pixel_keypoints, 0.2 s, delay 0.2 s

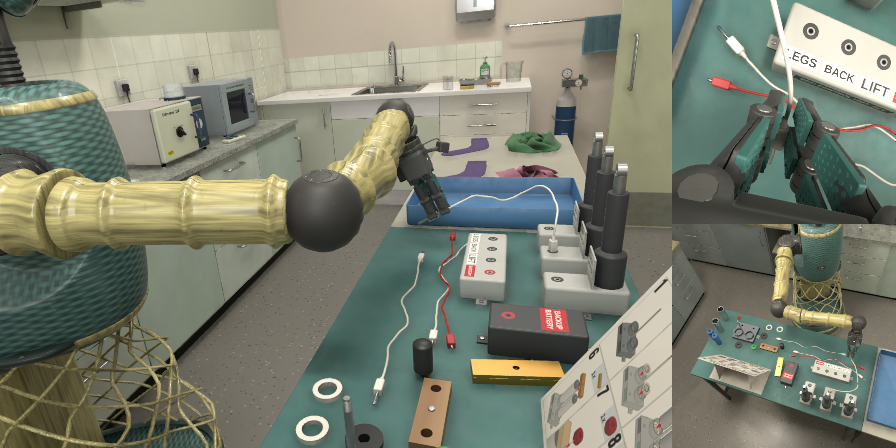R 238 -38 1131, 46 86 22, -26 37 -89, 13. Camera 519, -9 -93 -36

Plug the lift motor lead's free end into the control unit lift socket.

R571416461607471451607475459
